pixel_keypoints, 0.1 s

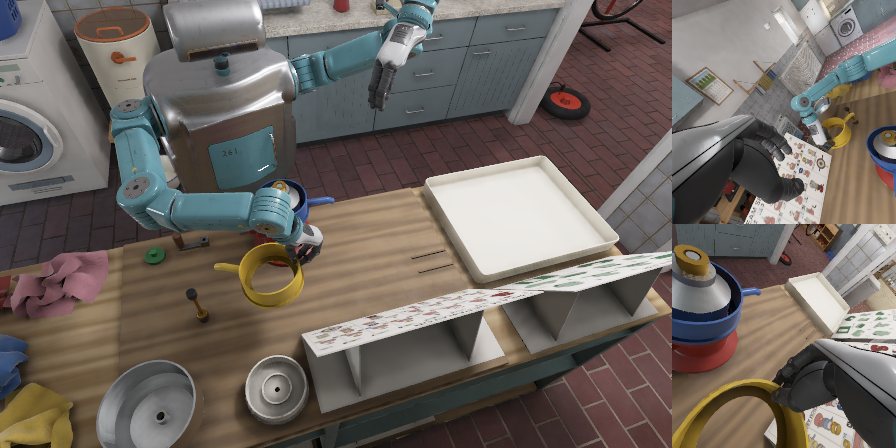R -89 80 891, -27 67 69, 85 -17 50, 0, tips 15 41 124, 23 53 125, 6 53 125. L 93 -253 776, -11 73 67, 40 -59 70, 37, tips 15 -21 124, 24 -73 125, 7 -73 125. Base. Camera 1767, 4 -61 -79

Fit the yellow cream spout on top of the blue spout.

R478476476461528481469528480t501518493i499493497m500492496 L558218500548305497540318503t500500500i500500500m500501500 B500500500
